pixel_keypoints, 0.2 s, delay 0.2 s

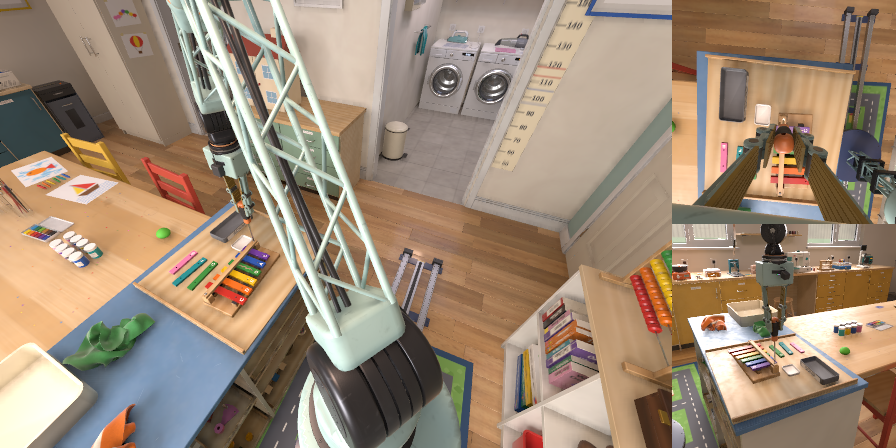R -336 -61 983, 0 72 70, 87 34 -35, 32. Camera 1648, 0 -72 -69

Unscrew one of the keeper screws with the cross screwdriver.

R400433497408471495409476500
